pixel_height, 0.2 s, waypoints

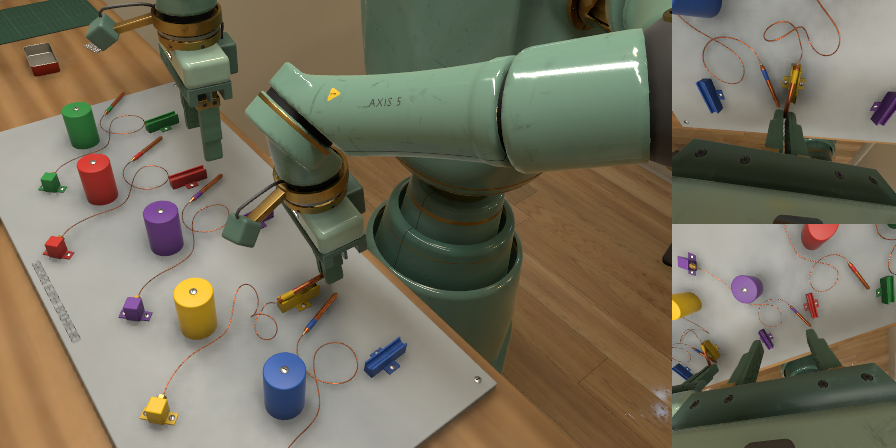R -135 405 575, 1 100 1, -46 0 89, 60. L 20 480 437, 17 98 8, -46 1 89, 5. Camera 521, 4 69 73, 100 -6 0

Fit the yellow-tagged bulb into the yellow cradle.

R202132117 L328269032492491514495
